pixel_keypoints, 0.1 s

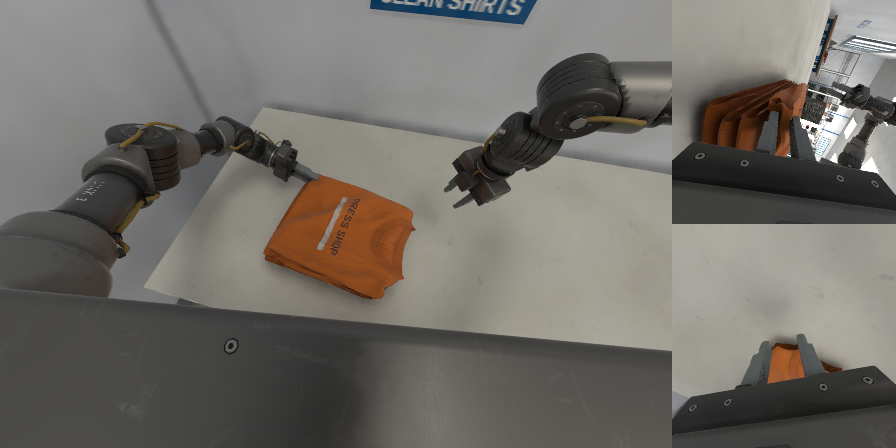R 293 -69 583, -8 33 94, 37 89 -27, 36. L -67 -137 720, 88 46 9, 29 -38 -88, 17. Base. Head 5 60. Camera 642, 0 -50 -87

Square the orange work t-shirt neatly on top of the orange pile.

R650417500 L442403502478429508476435496 B500500500 E500500
